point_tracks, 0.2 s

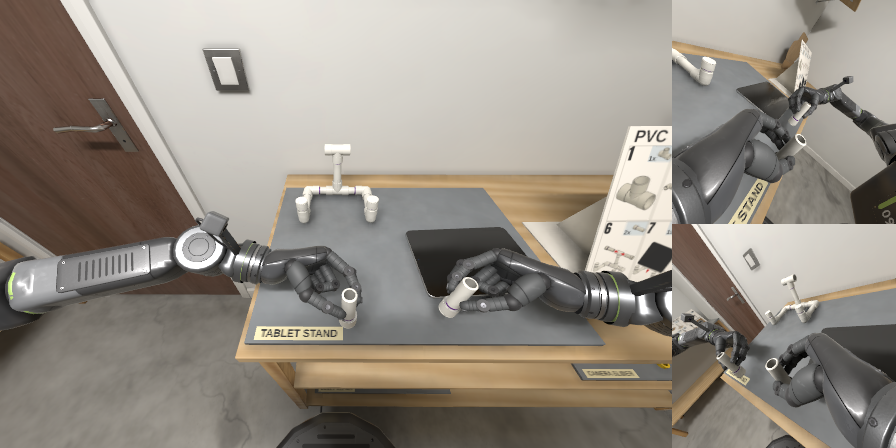R 191 107 340, -87 48 15, -26 -68 69, 14, tips 15 32 124, 24 60 125, 6 62 125, -10 42 56, -22 41 51. L 14 118 329, 67 69 -26, -71 49 -50, 15, tips 15 -33 123, 24 -63 125, 6 -63 125, -10 -42 56, -22 -42 51. Base. Head 0 35. Camera 411, 0 -71 -70
0: (539.9, 257.8, 0.322)
1: (468.3, 304.2, 0.328)
2: (453.6, 283.8, 0.352)
3: (0.015, 0.032, 0.124)
4: (0.024, 0.060, 0.125)
5: (0.006, 0.062, 0.125)
6: (-0.010, 0.042, 0.056)
7: (-0.022, 0.041, 0.051)
10: (293.9, 244.6, 0.361)
11: (336.4, 311.6, 0.321)
12: (352.6, 295.6, 0.338)
13: (0.015, -0.033, 0.123)
14: (0.024, -0.063, 0.125)
15: (0.006, -0.063, 0.125)
16: (-0.010, -0.042, 0.056)
17: (-0.022, -0.042, 0.051)
base: (0.000, 0.000, 0.000)
head: (0.000, 0.610)

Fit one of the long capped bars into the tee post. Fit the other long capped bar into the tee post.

0: (538.6, 252.1, 0.323)
1: (462.9, 293.8, 0.338)
2: (454.8, 282.2, 0.352)
3: (0.016, 0.048, 0.119)
4: (0.022, 0.051, 0.122)
5: (0.006, 0.053, 0.121)
6: (-0.010, 0.043, 0.055)
7: (-0.022, 0.042, 0.051)
10: (292.1, 238.2, 0.363)
11: (337.7, 300.6, 0.331)
12: (346.8, 291.7, 0.341)
13: (0.017, -0.054, 0.115)
14: (0.022, -0.050, 0.121)
15: (0.006, -0.051, 0.120)
16: (-0.010, -0.043, 0.056)
17: (-0.021, -0.041, 0.051)
head: (-0.002, 0.611)
